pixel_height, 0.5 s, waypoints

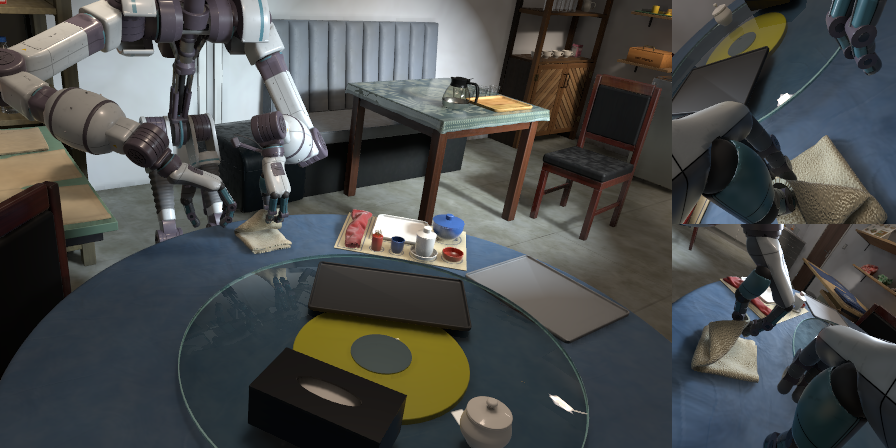R -269 673 1375, 14 99 2, 98 -14 15, 49, tips 21 23 153, 30 93 155, 5 93 155. L -122 715 1513, -7 99 13, -50 -15 85, 1, tips 19 -45 153, 31 -67 154, 6 -66 153. Base. Camera 794, 4 43 90, 100 -9 0

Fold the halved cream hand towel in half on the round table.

R208218121500500500499t500500500i500500500m500500500 L266207094489499494499t504480493i499509497m500504498 B500500500
